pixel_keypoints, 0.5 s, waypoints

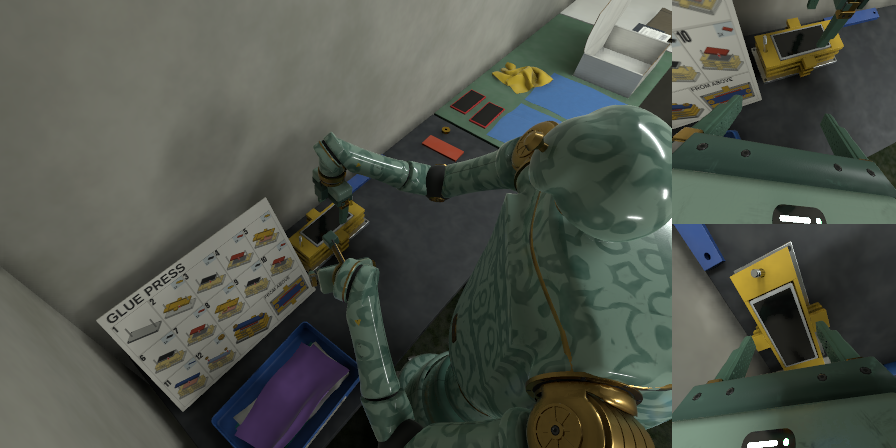R -11 -43 1122, -1 60 80, 61 64 -47, 85. L 5 104 936, -15 -1 99, 97 -22 15, 110. Base. Camera 992, 0 -60 -80

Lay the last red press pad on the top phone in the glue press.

R545370567538400563546436560 L511577500528556500474576500 B500500500
